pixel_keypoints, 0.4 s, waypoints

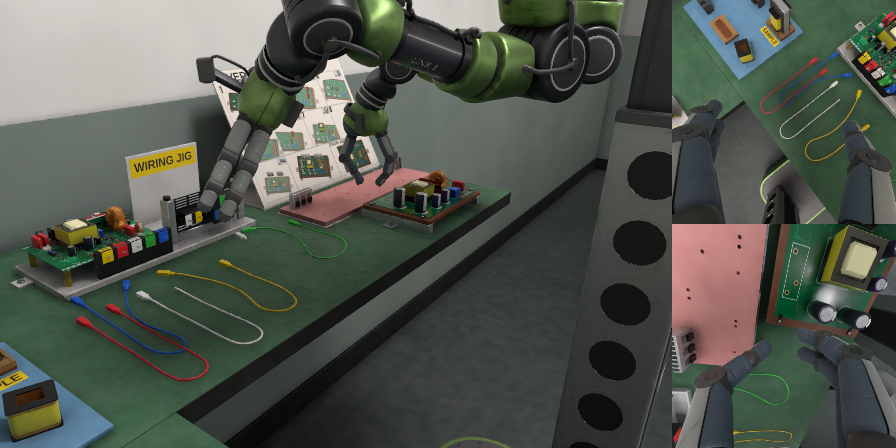R 69 -95 1129, 9 94 32, 94 2 -35, 27, tips 0 -22 145, 12 22 147, -12 22 146. L -138 -44 659, -49 85 19, -18 -31 93, 126, tips 0 75 145, 12 -74 147, -12 -74 147. Base. Camera 418, 1 -93 -37

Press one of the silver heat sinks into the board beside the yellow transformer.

R457340540458426536473426529t500500500i500499500m500500500 L430309501 B500500500
